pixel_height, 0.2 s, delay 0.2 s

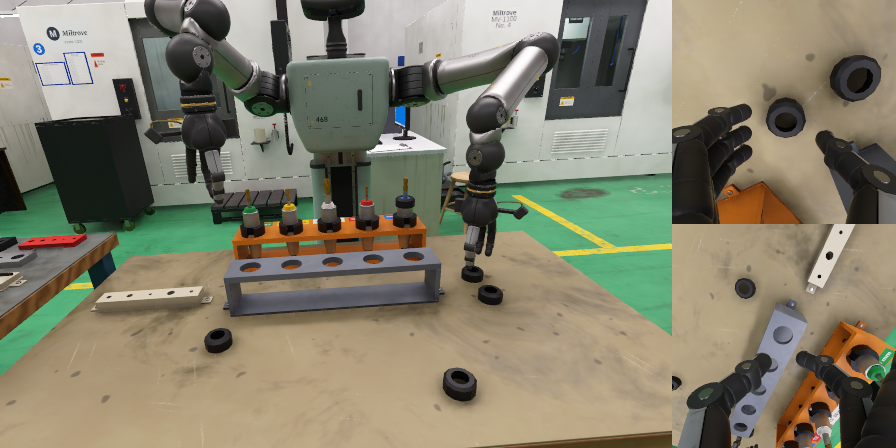R -241 182 664, 1 100 0, -51 1 86, 23, tips 0 -21 145, 23 103 129, 0 20 147, -23 103 129. L 307 388 760, 0 100 0, -55 0 -84, 63, tips 0 41 145, 23 -39 147, 0 -40 147, -23 -39 147. Base. Camera 450, -2 36 93, 100 5 0

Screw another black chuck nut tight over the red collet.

R214191268t500500500i500500500m500500500r500500500 L472267026501500499499t500500501i500500500m500500500r500500500 B500500500
